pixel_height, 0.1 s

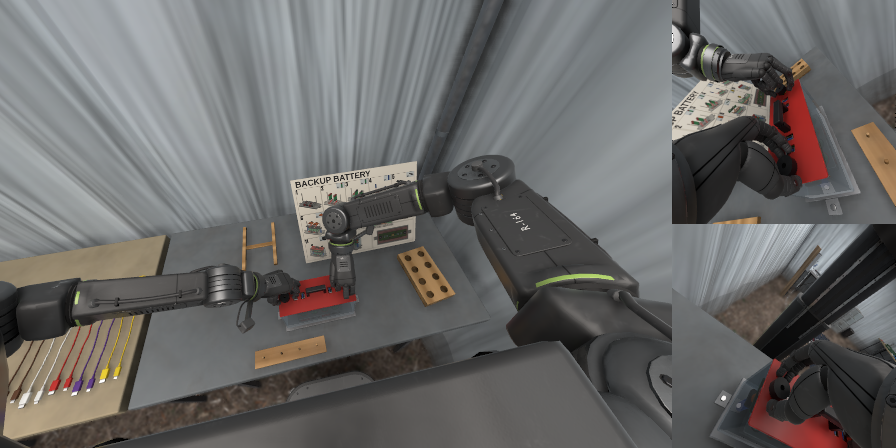R 30 612 255, -1 100 0, 8 0 -100, 30, tips 12 18 104, 19 60 105, 5 60 105, -8 34 55, -18 33 50. L -134 612 217, -1 100 -1, -85 -1 -53, 30, tips 12 -18 104, 20 -60 105, 5 -61 105, -8 -33 56, -18 -33 50. Base. Camera 753, 0 80 61, 100 0 0

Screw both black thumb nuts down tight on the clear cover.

R346283142500468499501t500500500i500500500m500500500l501500499 L283296141502466500501t500500500i500500500m500501501r500500500l499500499 B500500500
